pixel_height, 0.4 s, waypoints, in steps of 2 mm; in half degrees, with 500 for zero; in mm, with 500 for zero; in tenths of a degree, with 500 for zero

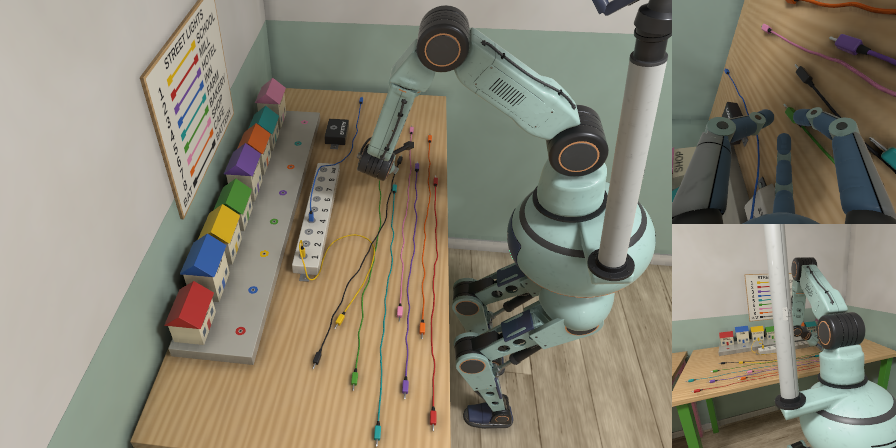R 106 989 1297, 11 58 81, -8 82 -57, 27, tips 0 -22 147, 19 10 147, -18 11 147. Base. Camera 1790, -1 69 72, 100 2 0

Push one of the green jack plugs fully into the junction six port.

R380161390500500500499t500500500i500500500m500501500 B500500500
